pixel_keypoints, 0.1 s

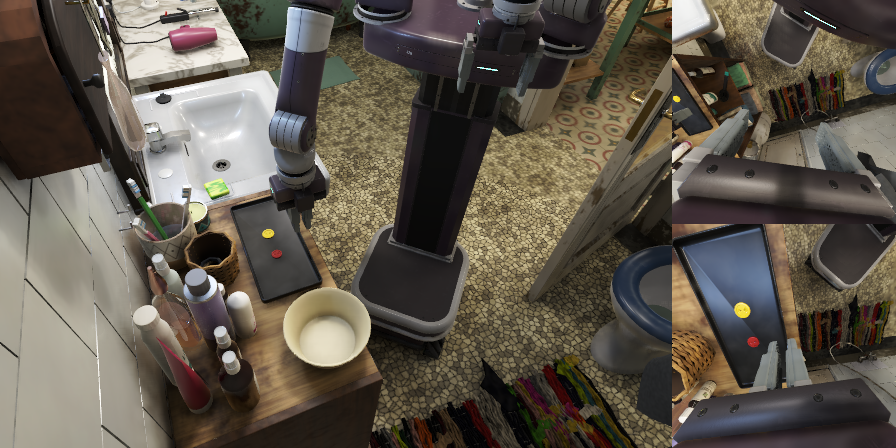R -71 -4 884, 0 66 75, 92 -28 25, 12. L 277 -248 781, -1 67 75, 99 9 -7, 94. Camera 1632, 1 -67 -75

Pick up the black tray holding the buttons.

R461438509455507506476498510 L674189500
